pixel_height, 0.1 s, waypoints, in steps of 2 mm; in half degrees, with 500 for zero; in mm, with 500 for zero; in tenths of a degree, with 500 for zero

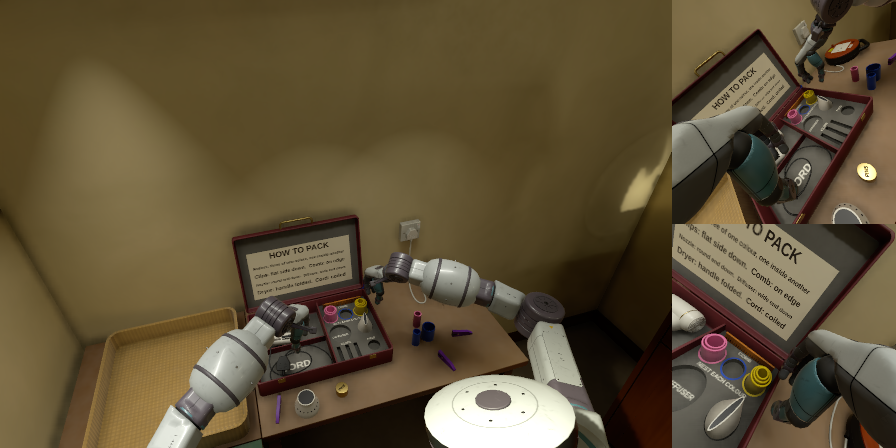R 113 1116 1132, -3 100 0, -39 -1 92, 38, tips 21 29 154, 30 86 154, 6 87 155. L -143 1015 843, -1 100 0, -17 -1 -99, 47, tips 21 -24 154, 30 -91 155, 6 -92 154. Base. Camera 1249, -2 57 82, 100 3 0

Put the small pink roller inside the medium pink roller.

R397296068499535498499t500500499m500500500 L281343115500499499499t500500500i501499500m500500500 B500499500
